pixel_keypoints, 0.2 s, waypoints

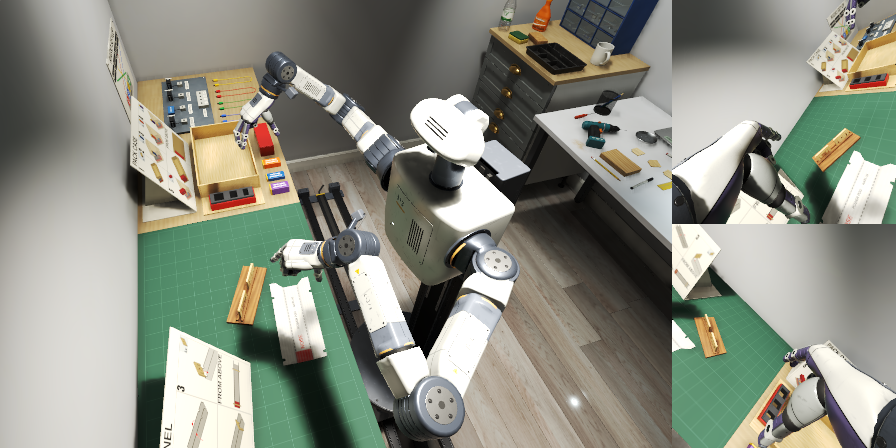R -236 -263 1306, 1 69 72, -86 37 -34, 96, tips 15 -12 123, 24 105 124, 6 106 125, -10 40 66, -22 39 60. L -96 106 1017, -24 57 79, 92 38 1, 72, tips 15 12 123, 15 -106 124, 6 -43 75, -10 -40 66, -22 -39 60. Base. Camera 1169, 3 -66 -75

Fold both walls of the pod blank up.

R416331504439374504404392503t500500500i500500500m500500500r500500501l500500501 L470525500475575499443555499t500500500i500500500m500500500r500500501l500500500 B500500500
